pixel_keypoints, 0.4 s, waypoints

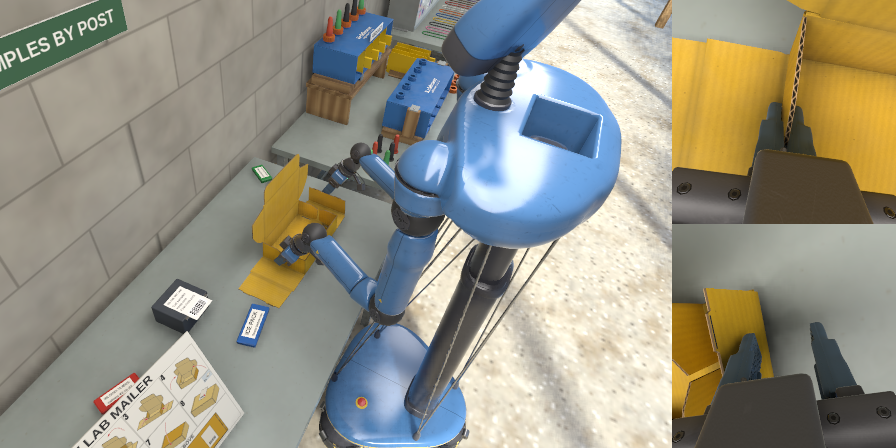R -35 -125 1761, -55 58 60, 41 -44 80, 48. L -190 121 1544, -56 39 73, 44 -61 66, 7. Base. Camera 1207, 9 -71 -70

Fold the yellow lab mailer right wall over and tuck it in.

R504423462480457464490443468 L461534503445551501443555505 B500500500
